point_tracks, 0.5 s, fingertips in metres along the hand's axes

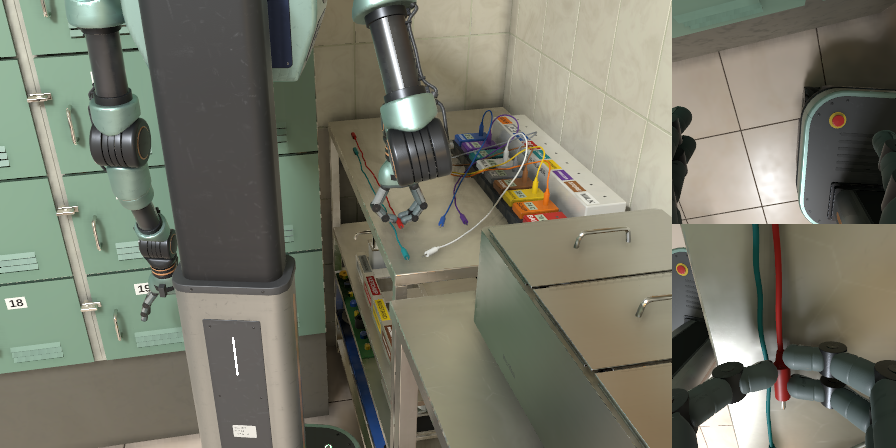R 139 -5 1527, 4 90 43, 99 -10 13, 4, tips 0 -13 130, 12 8 131, -12 9 132. L -403 227 1729, 1 79 62, 100 5 -8, 126, tips 0 75 145, 12 -74 147, -12 -74 147. Base. Camera 1641, -3 -87 -49
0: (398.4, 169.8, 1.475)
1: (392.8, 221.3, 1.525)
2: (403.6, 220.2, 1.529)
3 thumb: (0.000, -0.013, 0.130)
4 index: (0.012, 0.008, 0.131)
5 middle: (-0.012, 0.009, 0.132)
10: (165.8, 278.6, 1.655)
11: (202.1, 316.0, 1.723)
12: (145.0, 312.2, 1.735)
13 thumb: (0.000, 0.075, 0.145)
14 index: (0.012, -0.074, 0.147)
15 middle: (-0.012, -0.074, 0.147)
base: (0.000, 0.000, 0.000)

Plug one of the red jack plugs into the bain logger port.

0: (403.7, 168.9, 1.444)
1: (394.2, 210.5, 1.529)
2: (403.2, 210.4, 1.529)
3 thumb: (0.000, -0.003, 0.124)
4 index: (0.012, 0.001, 0.127)
5 middle: (-0.012, -0.001, 0.126)
10: (165.7, 278.7, 1.654)
11: (202.1, 316.1, 1.722)
12: (144.9, 312.2, 1.734)
